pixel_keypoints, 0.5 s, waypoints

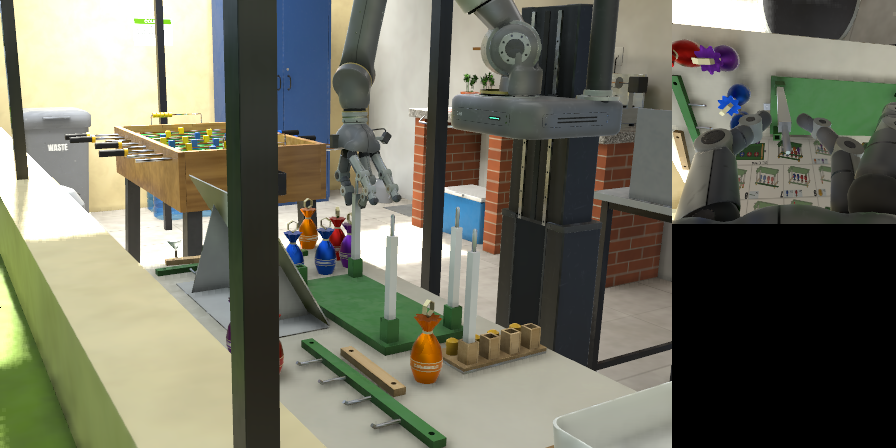R 47 -63 1729, 2 98 17, 51 14 -85, 34, tips 0 -29 176, 30 125 157, 0 28 178, -30 123 158. Base. Camera 551, 1 -97 -23

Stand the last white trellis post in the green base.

R521326481515402484528405479t500498500i500500500m500502500r500501499
